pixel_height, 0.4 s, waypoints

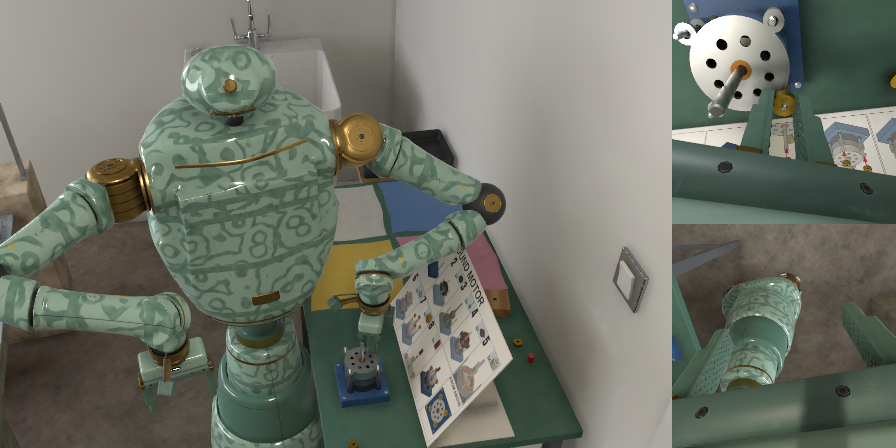R -304 1060 806, 1 100 1, -94 1 -33, 98. L 55 1230 1075, 0 100 1, 21 -1 98, 19. Base. Camera 1335, -2 63 77, 100 2 0

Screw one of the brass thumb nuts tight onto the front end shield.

R182396275 L372342105500509500481 B500500500
